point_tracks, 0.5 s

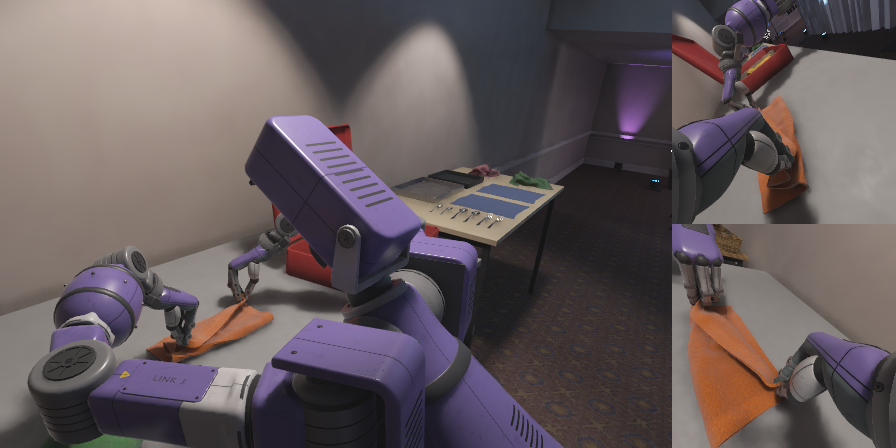R -237 184 1195, -8 99 11, -100 -8 -3, 0, tips 13 40 124, 21 50 126, 4 49 126, -12 47 122. L -317 238 977, -5 93 35, -57 26 -78, 0, tips 14 -44 124, 21 -48 125, 3 -50 127, -13 -47 121. Base. Camera 604, 9 -95 -31
0: (243.9, 249.1, 1.182)
1: (244.9, 296.3, 1.195)
2: (236.9, 295.7, 1.195)
3: (0.013, 0.040, 0.124)
4: (0.021, 0.050, 0.126)
5: (0.004, 0.049, 0.126)
6: (-0.012, 0.047, 0.122)
10: (177.7, 287.0, 0.934)
11: (177.3, 340.8, 0.969)
12: (185.3, 336.4, 0.984)
13: (0.014, -0.044, 0.124)
14: (0.021, -0.048, 0.125)
15: (0.003, -0.050, 0.127)
16: (-0.013, -0.047, 0.121)
base: (0.000, 0.000, 0.000)

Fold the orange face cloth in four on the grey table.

0: (251.6, 238.4, 1.170)
1: (250.1, 286.8, 1.175)
2: (242.2, 285.8, 1.176)
3: (0.022, 0.083, 0.097)
4: (0.017, 0.022, 0.110)
5: (0.006, 0.033, 0.116)
10: (173.5, 276.9, 0.914)
11: (176.7, 330.5, 0.955)
12: (184.7, 325.6, 0.970)
13: (0.022, -0.088, 0.095)
14: (0.018, -0.023, 0.110)
15: (0.006, -0.032, 0.116)
base: (0.000, 0.000, -0.001)
